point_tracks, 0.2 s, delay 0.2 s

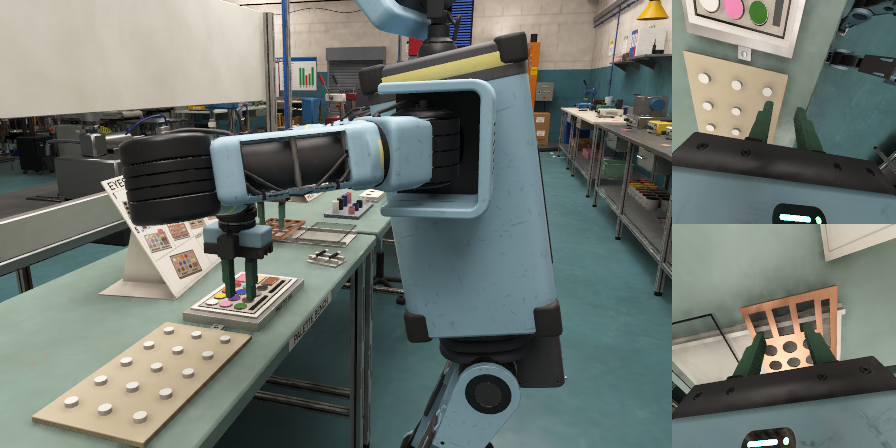R -197 -2 1588, 0 97 26, -96 -7 28, 53. L -170 121 925, 0 97 26, 95 8 -30, 30. Base. Camera 467, 0 -97 -26
0: (269.5, 183.8, 1.556)
1: (282.0, 223.2, 1.577)
2: (260.0, 221.5, 1.598)
10: (236.4, 225.8, 0.894)
11: (252.6, 292.2, 0.918)
12: (227.3, 288.8, 0.933)
base: (0.000, 0.000, 0.000)

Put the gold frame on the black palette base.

0: (268.6, 189.7, 1.560)
1: (281.1, 229.0, 1.581)
2: (259.2, 227.1, 1.602)
10: (236.2, 225.9, 0.894)
11: (252.4, 292.2, 0.918)
12: (227.2, 288.9, 0.933)
